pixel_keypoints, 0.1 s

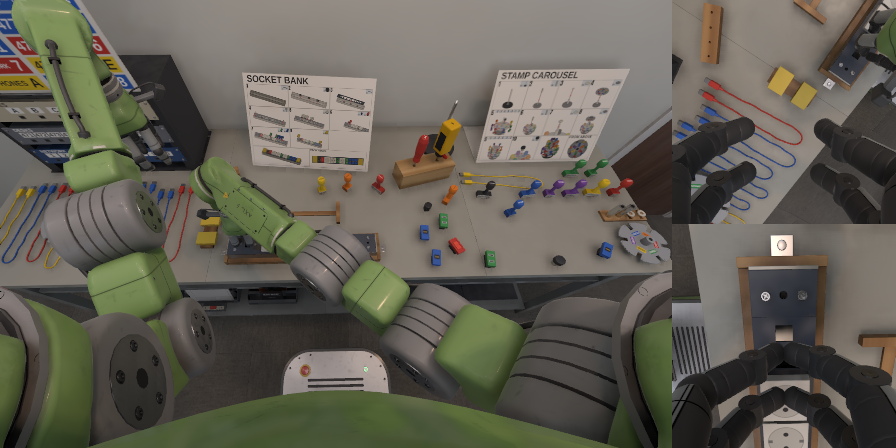R -243 36 785, 0 49 87, -3 -87 49, 0, tips 18 -6 146, 18 7 146, -18 6 146, -18 -6 146. L -405 -156 626, 0 49 87, 54 73 -41, 41, tips 19 28 147, 18 -29 146, -18 -29 147, -18 28 147. Base. Camera 800, 0 -49 -87

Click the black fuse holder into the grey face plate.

R415474488423518484428500495t500486500i500513500m500515501r500485501 L282326500322406502315383498t500500500i500500501m500500500r500500500 B500500500
